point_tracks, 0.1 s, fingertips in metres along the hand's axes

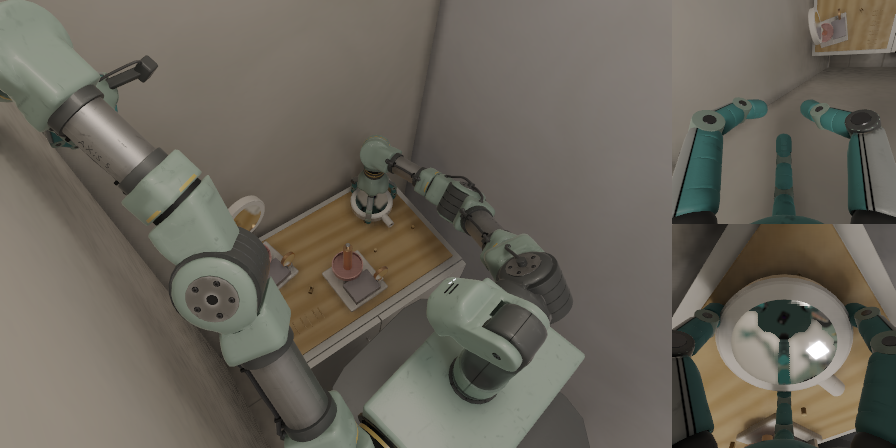R 110 -69 1480, 1 52 85, 76 55 -35, 121, tips 0 -69 147, 60 35 147, -58 34 147. L -314 -130 660, -12 9 99, 84 54 5, 40, tips 0 28 147, 24 -14 146, -24 -14 147. Base. Camera 1265, -2 -52 -86
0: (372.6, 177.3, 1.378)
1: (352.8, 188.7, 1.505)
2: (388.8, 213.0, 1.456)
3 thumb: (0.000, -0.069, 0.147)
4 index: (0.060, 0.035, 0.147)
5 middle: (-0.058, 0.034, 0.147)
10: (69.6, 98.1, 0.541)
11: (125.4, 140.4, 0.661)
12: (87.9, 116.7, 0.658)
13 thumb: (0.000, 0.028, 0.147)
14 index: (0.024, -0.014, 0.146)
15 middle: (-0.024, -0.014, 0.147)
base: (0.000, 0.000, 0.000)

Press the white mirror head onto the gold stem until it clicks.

0: (373.6, 174.5, 1.347)
1: (354.0, 185.8, 1.471)
2: (386.6, 208.9, 1.433)
3 thumb: (0.000, -0.020, 0.142)
4 index: (-0.001, -0.001, 0.130)
5 middle: (0.002, -0.001, 0.130)
10: (69.4, 97.9, 0.541)
11: (125.5, 140.2, 0.662)
12: (87.7, 116.5, 0.658)
15 middle: (-0.024, -0.014, 0.146)
